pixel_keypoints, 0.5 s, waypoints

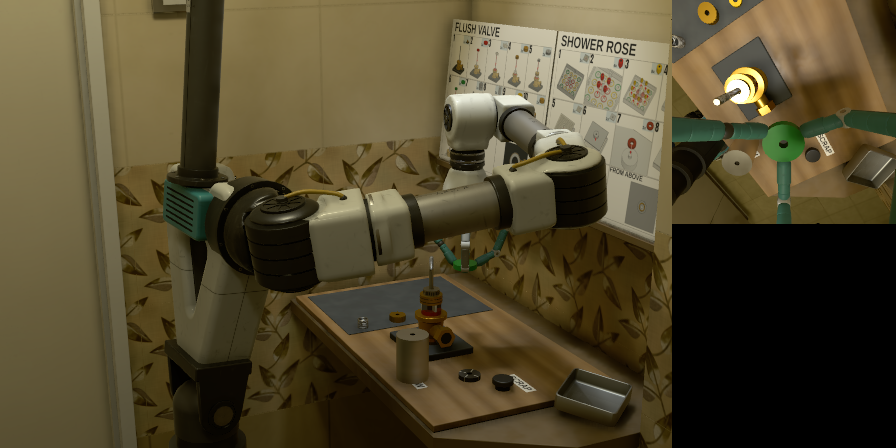R 230 98 1695, 2 96 27, 79 15 -60, 35, tips 0 -23 166, 21 12 167, -21 12 167. Camera 727, -2 -96 -27

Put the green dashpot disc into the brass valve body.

R594462526585554523604559528t500505498i493496497m507496497
